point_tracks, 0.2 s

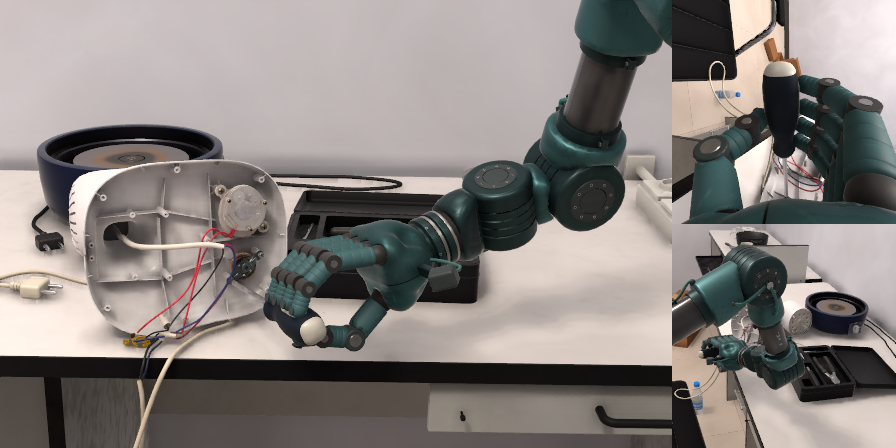R -36 89 1043, -85 44 -30, -35 -89 -31, 24, tips 0 -23 145, 35 19 146, 12 19 146, -12 18 146, -35 16 146. Camera 510, 2 -94 -33
0: (399.6, 258.3, 1.079)
1: (306.9, 331.6, 1.049)
2: (291.1, 293.4, 1.036)
3: (0.000, -0.023, 0.145)
4: (0.035, 0.019, 0.146)
5: (0.012, 0.019, 0.146)
6: (-0.012, 0.018, 0.146)
7: (-0.035, 0.016, 0.146)

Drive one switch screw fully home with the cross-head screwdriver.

0: (391.3, 241.1, 1.071)
1: (304.9, 322.5, 1.047)
2: (290.4, 299.6, 1.036)
3: (0.000, 0.004, 0.133)
4: (0.035, 0.006, 0.142)
5: (0.012, 0.005, 0.140)
6: (-0.012, 0.008, 0.142)
7: (-0.035, 0.006, 0.143)
